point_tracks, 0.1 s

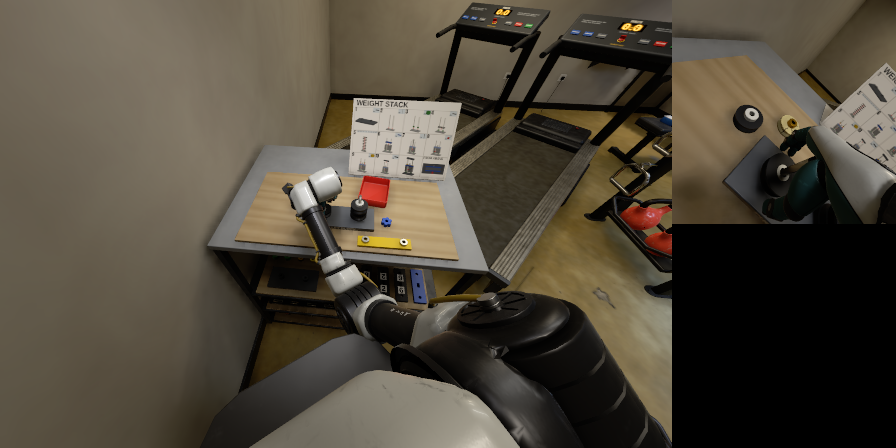R -47 -54 784, 0 65 76, -6 -76 64, 71, tips 16 4 125, 24 89 126, 6 89 126, -10 41 58, -22 40 54. Base. Head -28 49. Camera 1506, 0 -64 -76
0: (319.8, 180.6, 0.693)
1: (321.9, 217.3, 0.755)
2: (321.2, 198.7, 0.813)
3: (0.016, 0.004, 0.125)
4: (0.024, 0.089, 0.126)
5: (0.006, 0.089, 0.126)
6: (-0.010, 0.041, 0.058)
7: (-0.022, 0.040, 0.054)
base: (0.000, 0.000, 0.000)
head: (-0.494, 0.861)

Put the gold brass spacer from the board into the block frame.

0: (319.9, 180.6, 0.693)
1: (322.0, 217.4, 0.755)
2: (321.3, 198.6, 0.814)
4: (0.024, 0.090, 0.125)
5: (0.006, 0.090, 0.125)
6: (-0.010, 0.041, 0.062)
7: (-0.021, 0.039, 0.058)
